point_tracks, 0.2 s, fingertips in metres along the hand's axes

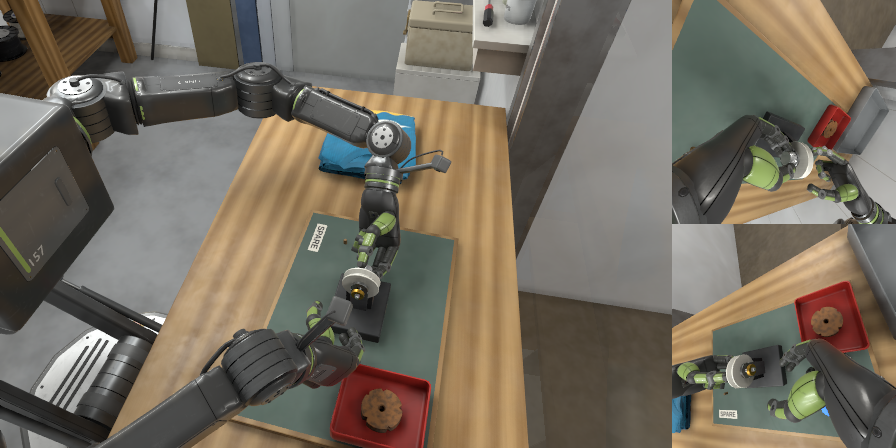R -5 148 746, -2 -36 93, 67 69 28, 53, tips 15 15 125, 23 83 126, 6 82 125, -10 40 65, -22 39 59. L 49 71 812, -45 69 -56, -31 -71 -63, 15, tips 15 -32 124, 23 -62 125, 6 -62 124, -10 -43 56, -22 -42 51. Base. Camera 742, 1 -67 -74
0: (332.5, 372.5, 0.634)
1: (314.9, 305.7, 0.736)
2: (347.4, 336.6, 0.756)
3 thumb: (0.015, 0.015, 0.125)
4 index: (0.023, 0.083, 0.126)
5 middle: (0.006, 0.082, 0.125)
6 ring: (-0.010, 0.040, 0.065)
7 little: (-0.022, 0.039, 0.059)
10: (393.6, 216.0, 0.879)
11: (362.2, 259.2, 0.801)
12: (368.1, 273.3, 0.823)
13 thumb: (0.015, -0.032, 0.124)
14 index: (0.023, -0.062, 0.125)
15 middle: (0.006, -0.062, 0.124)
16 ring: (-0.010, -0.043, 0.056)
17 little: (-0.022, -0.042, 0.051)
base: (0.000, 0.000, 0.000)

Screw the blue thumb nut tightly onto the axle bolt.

0: (328.3, 357.8, 0.626)
1: (304.4, 314.5, 0.740)
2: (338.1, 340.5, 0.750)
3 thumb: (0.015, 0.017, 0.125)
4 index: (0.023, 0.078, 0.126)
5 middle: (0.006, 0.077, 0.125)
7 little: (-0.021, 0.040, 0.059)
10: (393.6, 215.9, 0.879)
11: (363.4, 262.2, 0.805)
12: (366.8, 270.3, 0.818)
13 thumb: (0.017, -0.049, 0.119)
14 index: (0.022, -0.054, 0.123)
15 middle: (0.006, -0.054, 0.121)
17 little: (-0.021, -0.041, 0.051)
